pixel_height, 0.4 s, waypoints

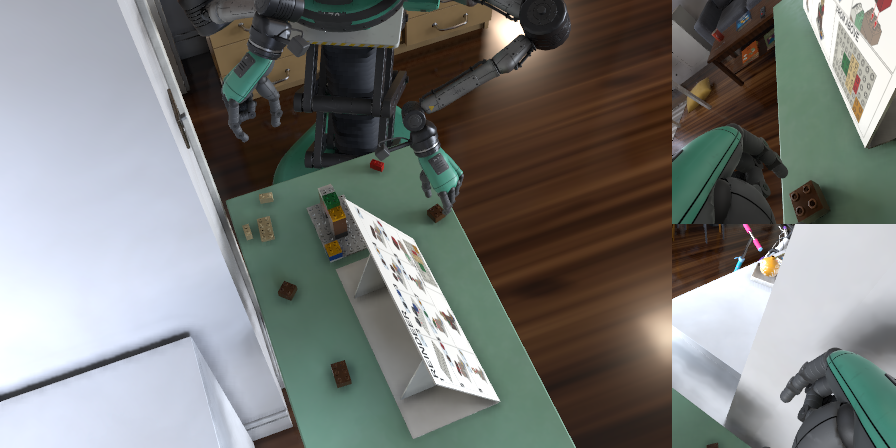R -225 1061 878, 13 97 -23, -88 0 -48, 29, tips 15 16 124, 15 77 125, 7 44 74, -10 40 66, -21 39 59. L 108 1493 991, 0 100 0, -58 0 81, 29, tips 15 -17 124, 15 -77 125, 6 -43 74, -10 -40 66, -21 -39 60. Base. Camera 1546, -7 84 53, 100 8 0

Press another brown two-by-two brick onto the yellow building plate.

R258127485500500500499t500500500i500501500m500500500r500500500l500500499 L436206035500501500493t500495500i500505500m500500499r500500499l500500500 B500500500
